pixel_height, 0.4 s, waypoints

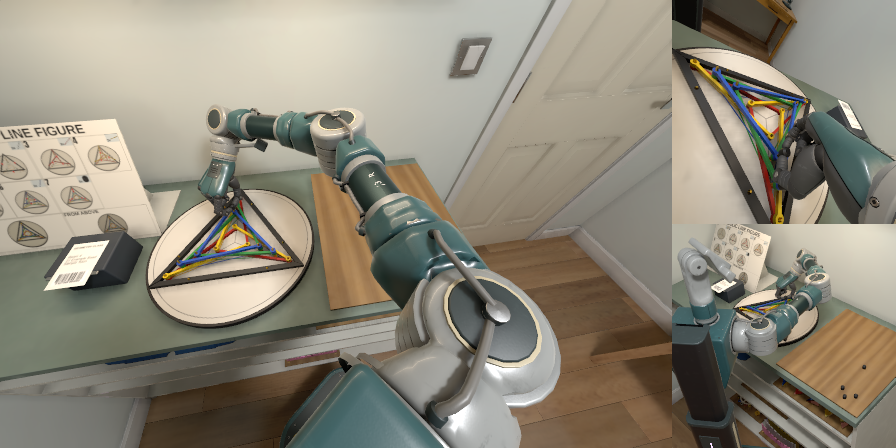R -289 463 421, -1 100 -4, -35 -5 -94, 3, tips 18 33 106, 19 58 108, 7 45 63, -10 43 56, -22 42 51. Base. Head -45 51. Camera 520, 0 78 62, 100 0 0

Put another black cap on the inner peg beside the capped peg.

R232211049499500500497t500504497i501495497m500500500r500499500l500500500 B500500500 E501500
